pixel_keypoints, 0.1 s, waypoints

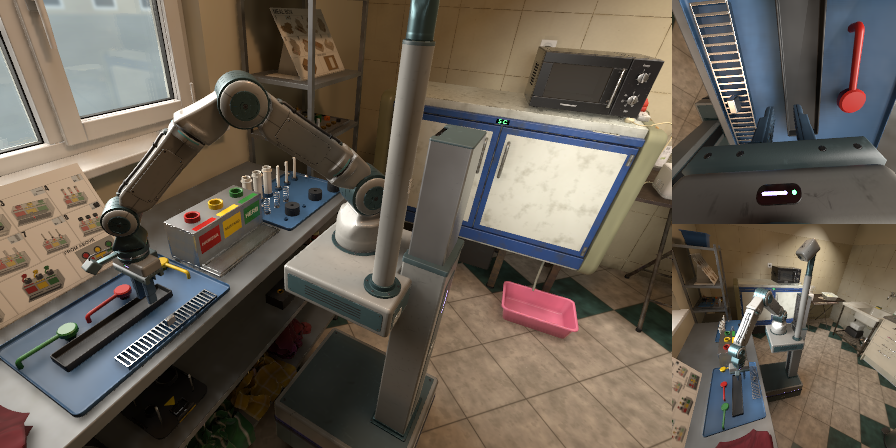R -461 174 864, -5 85 52, -88 -28 38, 26. Base. Camera 1483, 5 -85 -52

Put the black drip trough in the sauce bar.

R301559517320621516307611516 B500500500
